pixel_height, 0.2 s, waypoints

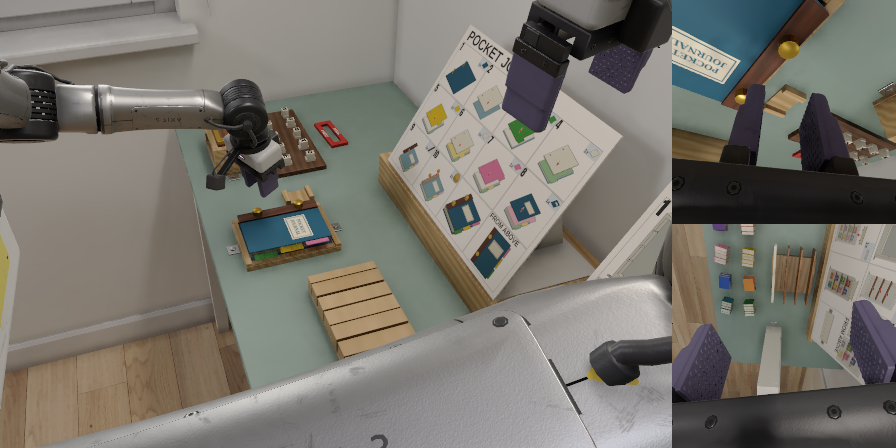R 185 225 454, -6 99 12, 82 -2 57, 94. L -139 658 950, 7 97 21, -73 -9 68, 30. Base. Camera 768, 0 62 78, 100 0 0

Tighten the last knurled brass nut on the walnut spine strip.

R571086543 L236178126517500493500 B500500500
